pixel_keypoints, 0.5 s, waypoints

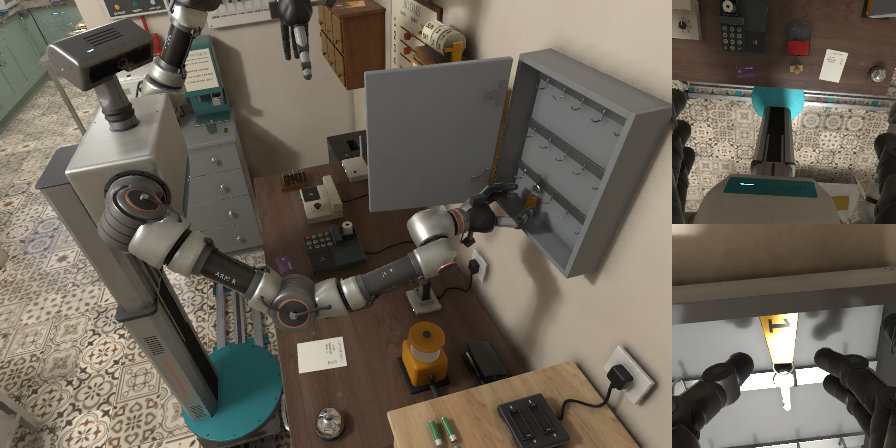R 425 -46 942, 95 -25 17, -30 -60 74, 43, tips 0 -31 145, 23 74 147, 0 29 147, -23 36 146. L -80 -380 949, 8 76 65, 23 62 -75, 126, tips 0 76 145, 23 -74 147, 0 -74 147, -23 -74 147. Base. Camera 1861, -8 -76 -65

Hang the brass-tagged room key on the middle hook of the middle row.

R646484503t500500500i500501500m500499500r500500500 L457172500 B500500500
